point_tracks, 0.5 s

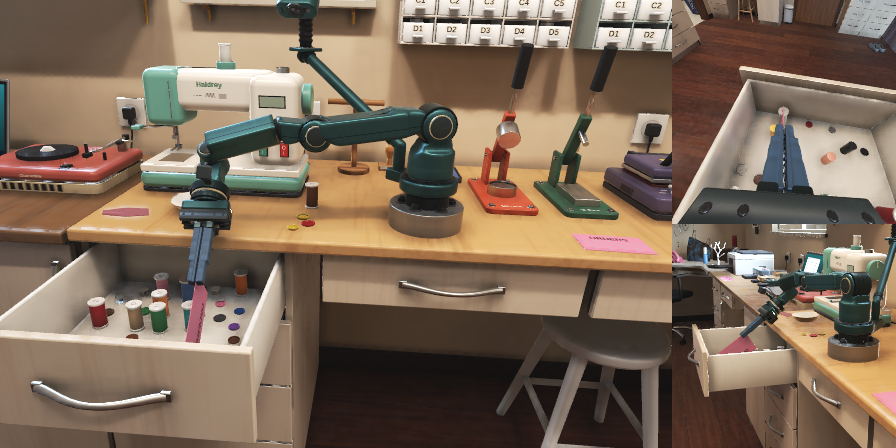R -227 86 772, 0 87 -50, -100 -2 -3, 1. Camera 532, 3 -93 -37
0: (205.8, 212.9, 0.832)
1: (202.3, 276.0, 0.772)
2: (189.1, 275.8, 0.772)

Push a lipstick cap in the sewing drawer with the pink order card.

0: (188.5, 185.1, 0.824)
1: (169.2, 248.1, 0.770)
2: (156.8, 246.3, 0.775)
